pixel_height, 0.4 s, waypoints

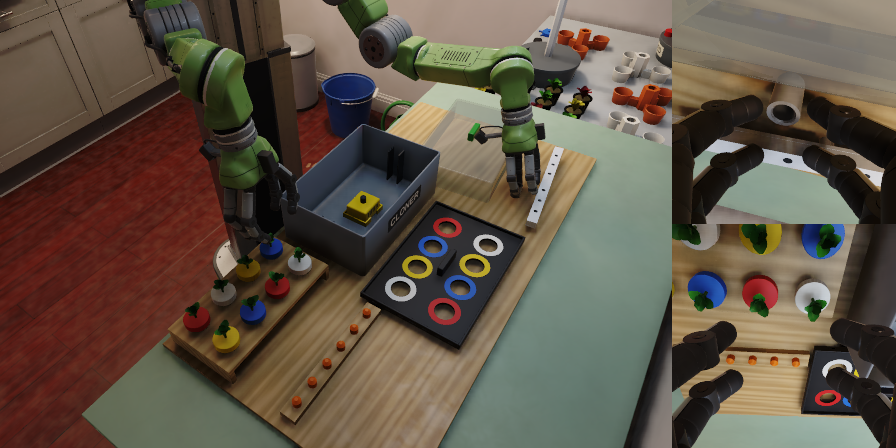R -129 574 587, 19 98 -10, 50 0 87, 59, tips 18 -37 147, 18 37 147, -18 37 147, -18 -37 147. L 391 729 836, 26 93 -28, 40 16 90, 27, tips 18 22 146, 18 -21 146, -18 -21 146, -18 21 146. Base. Camera 774, -2 71 71, 100 3 0

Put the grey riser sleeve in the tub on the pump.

R268219200500500500501t500499500i500501500m500501500r500499500 L524184041500500500501t500500500i500500500m500500500r500500500 B500500500
